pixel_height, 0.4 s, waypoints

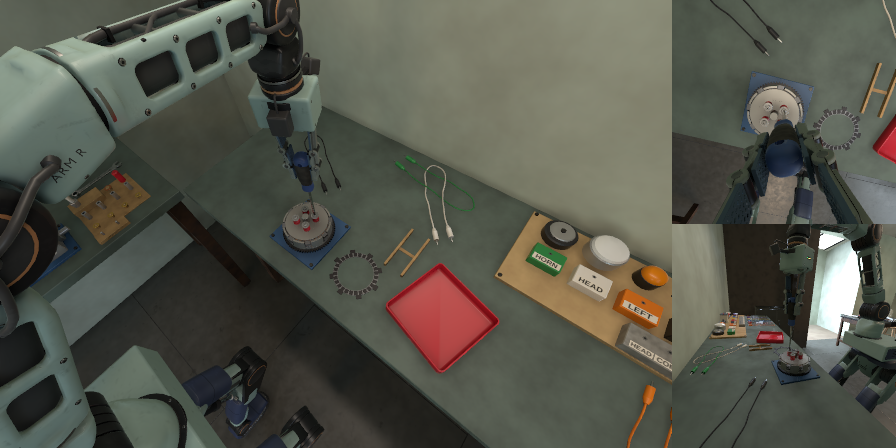R -103 441 411, -1 100 1, 98 1 -20, 31. Base. Camera 689, -7 84 53, 100 9 0

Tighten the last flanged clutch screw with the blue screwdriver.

R303166251500500500492 B500500500
